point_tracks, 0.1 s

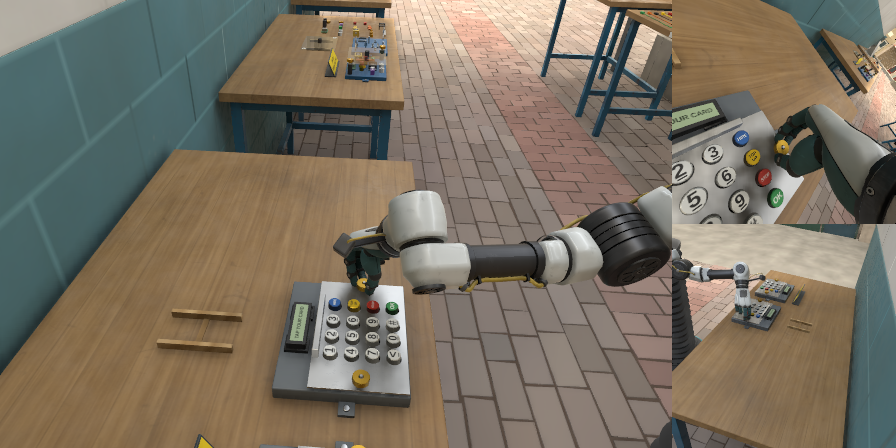R 47 102 835, -3 82 57, -43 -53 73, 15, tips 12 30 124, 24 59 125, 6 62 125, -10 43 56, -22 42 51. Base. Camera 608, 2 -82 -58
0: (366.4, 225.6, 0.766)
1: (366.9, 288.1, 0.822)
2: (357.5, 275.6, 0.848)
3: (0.012, 0.030, 0.124)
4: (0.024, 0.059, 0.125)
5: (0.006, 0.062, 0.125)
6: (-0.010, 0.043, 0.056)
7: (-0.022, 0.042, 0.051)
base: (0.000, 0.000, 0.000)

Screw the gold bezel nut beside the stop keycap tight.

0: (366.2, 225.4, 0.767)
1: (368.0, 288.4, 0.822)
2: (356.1, 274.9, 0.849)
3: (0.012, 0.027, 0.124)
4: (0.024, 0.062, 0.125)
5: (0.006, 0.065, 0.125)
6: (-0.010, 0.043, 0.055)
